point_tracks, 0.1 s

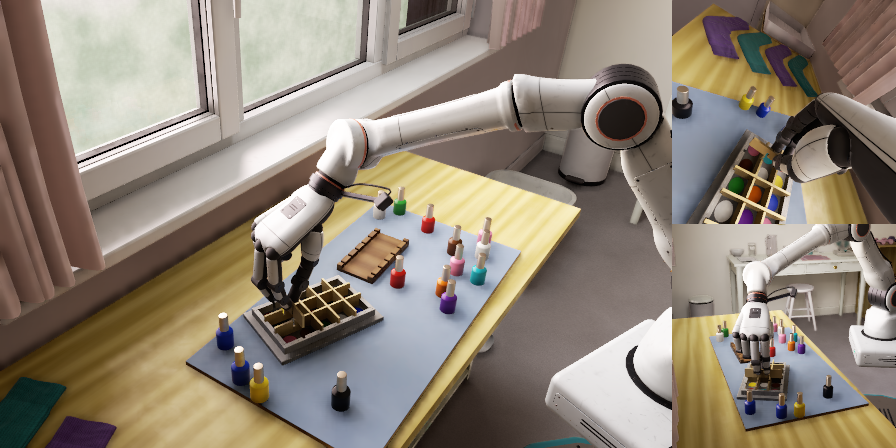R -84 127 1077, -6 87 49, -83 22 -50, 0, tips 21 57 177, 33 77 178, 8 76 178, -14 61 79, -31 60 72. Camera 782, 3 -84 -54
0: (289.5, 236.2, 1.018)
1: (292.7, 292.5, 1.082)
2: (282.9, 295.7, 1.072)
3: (0.021, 0.057, 0.177)
4: (0.033, 0.077, 0.178)
5: (0.008, 0.076, 0.178)
6: (-0.014, 0.061, 0.079)
7: (-0.031, 0.060, 0.072)

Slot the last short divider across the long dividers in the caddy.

0: (289.7, 236.5, 1.018)
1: (292.4, 292.6, 1.082)
2: (282.6, 295.8, 1.072)
3: (0.022, 0.075, 0.170)
4: (0.032, 0.070, 0.175)
5: (0.008, 0.066, 0.173)
6: (-0.015, 0.060, 0.079)
